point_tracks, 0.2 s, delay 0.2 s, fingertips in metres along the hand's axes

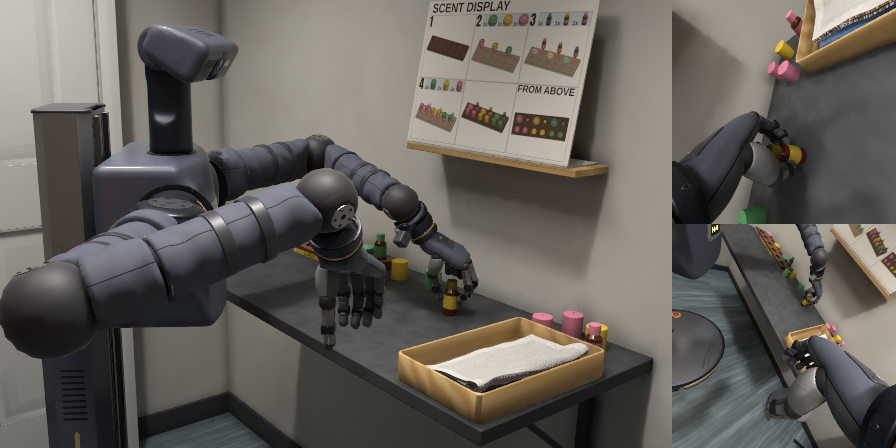R 4 138 991, -2 97 24, 32 -22 92, 62, tips 15 9 125, 21 85 125, 4 85 126, -13 86 122, -27 88 109. L 233 145 1522, 4 89 46, -97 -7 22, 23, tips 15 -30 124, 23 -68 125, 6 -68 125, -10 -40 58, -21 -40 53. Base. Camera 1342, 1 -97 -24
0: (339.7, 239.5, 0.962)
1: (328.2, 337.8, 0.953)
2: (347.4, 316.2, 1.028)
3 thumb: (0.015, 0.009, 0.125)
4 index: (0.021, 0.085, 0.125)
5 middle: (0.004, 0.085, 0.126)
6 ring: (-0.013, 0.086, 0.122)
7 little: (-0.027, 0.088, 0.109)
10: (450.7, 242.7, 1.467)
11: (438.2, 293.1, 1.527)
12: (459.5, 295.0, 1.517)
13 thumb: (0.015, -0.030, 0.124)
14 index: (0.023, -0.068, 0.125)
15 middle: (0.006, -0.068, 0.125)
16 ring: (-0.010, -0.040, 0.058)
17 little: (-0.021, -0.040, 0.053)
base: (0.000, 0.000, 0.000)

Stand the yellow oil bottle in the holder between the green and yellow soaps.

0: (339.6, 239.5, 0.962)
1: (328.1, 337.8, 0.953)
2: (347.3, 316.0, 1.029)
4 index: (0.021, 0.086, 0.125)
5 middle: (0.004, 0.086, 0.126)
10: (450.2, 241.2, 1.466)
11: (441.2, 291.9, 1.524)
12: (455.4, 293.2, 1.518)
13 thumb: (0.016, -0.041, 0.120)
14 index: (0.023, -0.062, 0.124)
15 middle: (0.006, -0.063, 0.122)
16 ring: (-0.011, -0.042, 0.056)
17 little: (-0.021, -0.041, 0.051)
